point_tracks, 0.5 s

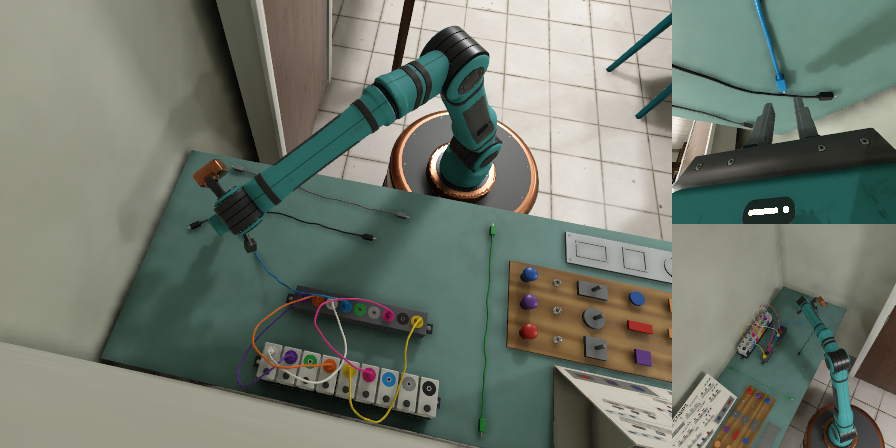R -277 -21 1048, -36 3 93, -73 61 -30, 28. Camera 1002, 2 -42 -91
0: (233.0, 212.0, 0.936)
1: (234.8, 209.2, 1.055)
2: (219.8, 220.5, 1.040)

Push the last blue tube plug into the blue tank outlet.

0: (248.6, 236.0, 0.985)
1: (238.5, 217.3, 1.087)
2: (224.0, 228.3, 1.073)
